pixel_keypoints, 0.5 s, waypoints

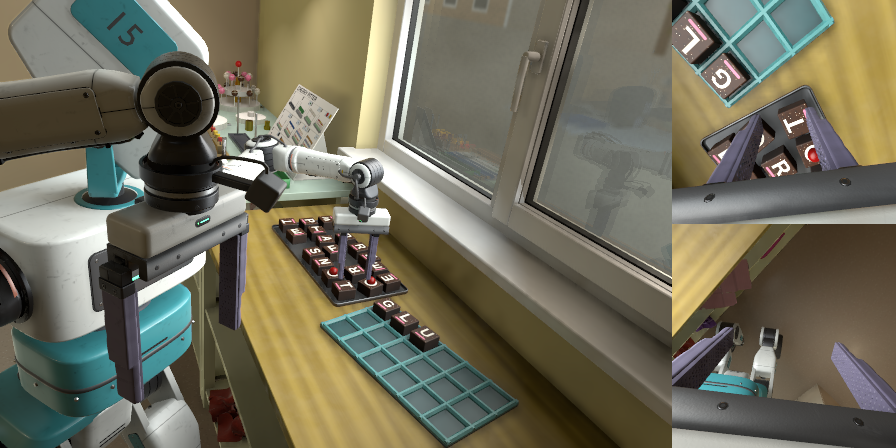R -154 127 538, -10 90 42, -49 32 -81, 128. L 45 120 1286, -9 91 41, -99 -4 -14, 56. Base. Camera 726, 10 -90 -42

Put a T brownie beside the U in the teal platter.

R346529498 L513518524494584517521579530 B500500500
